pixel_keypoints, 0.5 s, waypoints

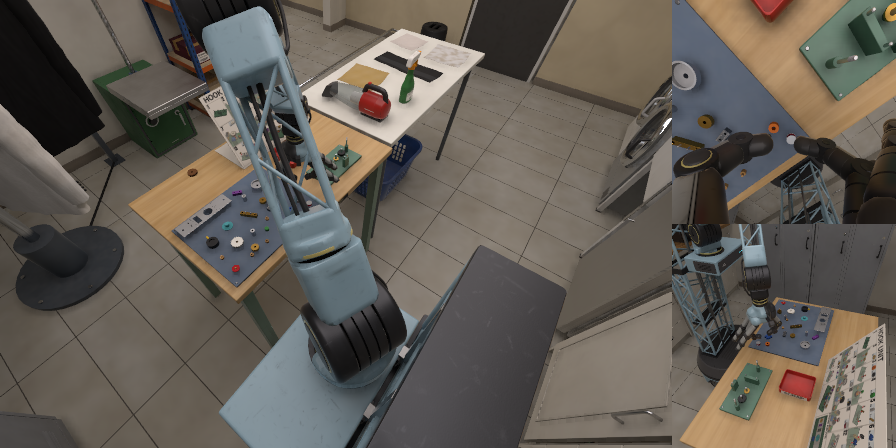R -125 -162 1079, 0 59 81, 99 -11 8, 24, tips 0 -25 158, 30 124 157, 0 22 160, -30 122 160. Base. Camera 864, 0 -59 -81

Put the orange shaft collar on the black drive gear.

R457417525453454522469451523t500501499i500500500m500500500r500504496
